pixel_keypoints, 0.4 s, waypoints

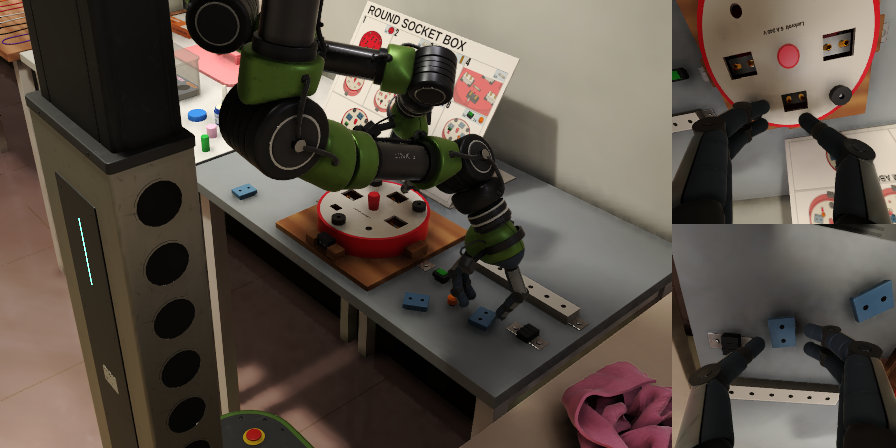R 233 123 1269, -3 83 56, -80 -35 48, 42, tips 0 -30 146, 12 29 147, -12 29 147. L 125 -84 1469, -1 84 54, -39 -50 77, 32, tips 0 25 145, 12 -24 147, -12 -25 147. Base. Camera 836, 1 -84 -55

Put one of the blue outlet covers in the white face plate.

R657522501665628500628602501t500500500i500500500m500500500 L494316546486393544502414542t500505500i500495500m500495500 B500500500
